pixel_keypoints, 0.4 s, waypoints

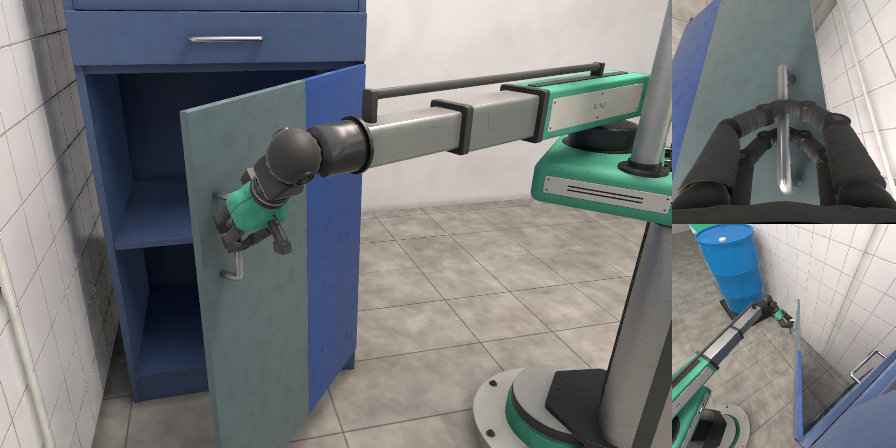R -166 20 886, -45 44 78, -78 24 -58, 0, tips 18 -4 144, 18 5 144, -18 5 144, -18 -5 145. Camera 1156, 1 -92 -40

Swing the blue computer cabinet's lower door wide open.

R489477468463524473451530469t500494503i500505503m500499503r500501502
